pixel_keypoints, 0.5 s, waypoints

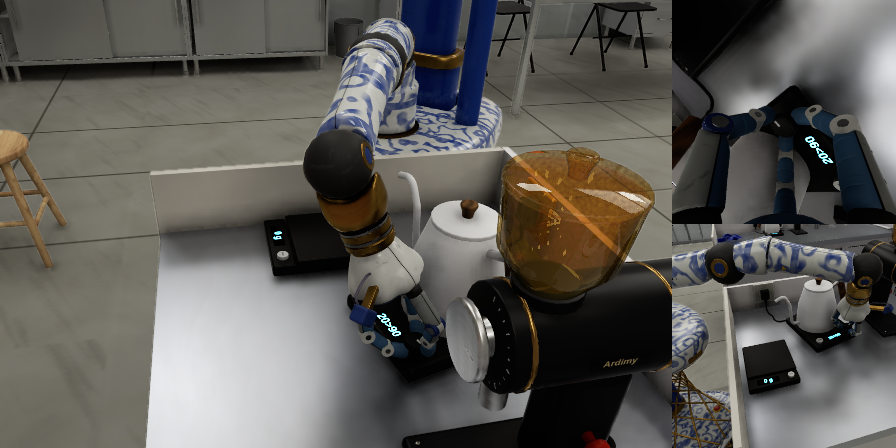R 97 146 722, 38 84 40, -62 -9 78, 23, tips 0 -19 145, 15 9 145, -18 13 147. Camera 546, 3 -85 -53

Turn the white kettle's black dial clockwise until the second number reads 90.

R538524490588655481554637499t500493501i510505502m494502499
